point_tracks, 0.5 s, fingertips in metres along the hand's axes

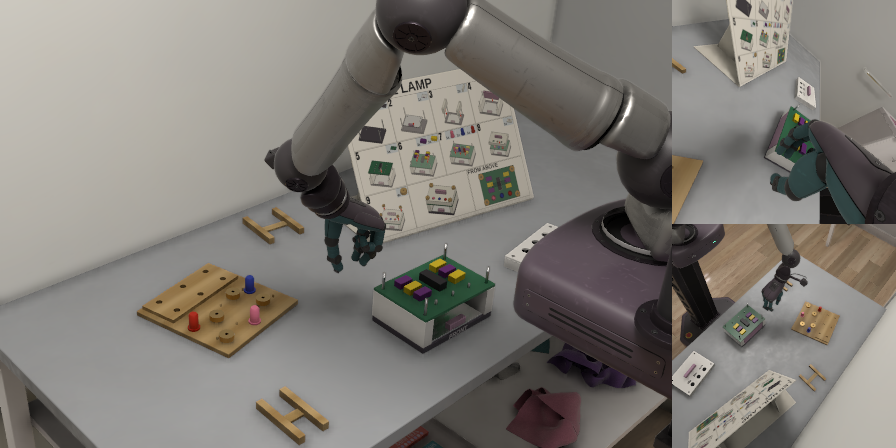R 21 57 1437, -4 87 49, 78 -28 56, 29, tips 15 25 125, 24 68 126, 7 70 126, -10 40 66, -22 39 60. Base. Camera 891, 3 -87 -49
0: (352.3, 192.4, 1.377)
1: (336.4, 263.4, 1.423)
2: (360.0, 254.2, 1.450)
3 thumb: (0.015, 0.025, 0.125)
4 index: (0.024, 0.068, 0.126)
5 middle: (0.007, 0.070, 0.126)
6 ring: (-0.010, 0.040, 0.066)
7 little: (-0.022, 0.039, 0.060)
base: (0.000, 0.000, 0.000)

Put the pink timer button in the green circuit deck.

0: (286.9, 205.4, 1.387)
1: (275.5, 273.5, 1.438)
2: (295.1, 267.8, 1.455)
3 thumb: (0.016, 0.035, 0.122)
4 index: (0.024, 0.061, 0.124)
5 middle: (0.006, 0.062, 0.123)
6 ring: (-0.010, 0.040, 0.064)
7 little: (-0.021, 0.039, 0.057)
